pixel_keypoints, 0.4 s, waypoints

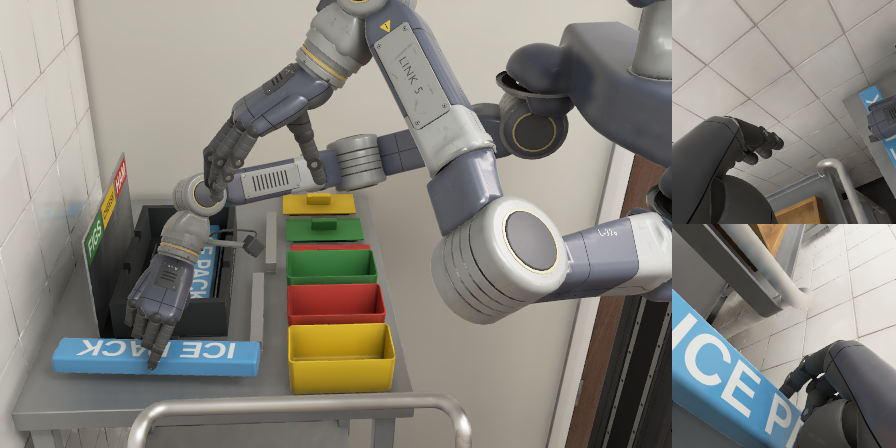R -264 186 1088, -32 86 41, -6 41 -91, 28, tips 15 17 124, 17 75 125, 7 44 69, -10 40 61, -21 40 55. L -76 -51 836, -2 87 49, 98 -9 19, 96, tips 15 12 123, 21 -106 124, 4 -106 125, -13 -107 122, -28 -104 102. Base. Camera 754, 2 -87 -49

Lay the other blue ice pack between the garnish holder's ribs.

R367507473352601474341617487t503533491i503468490m500500495r500500497l500501497 L431277501483424501382435501 B500500500
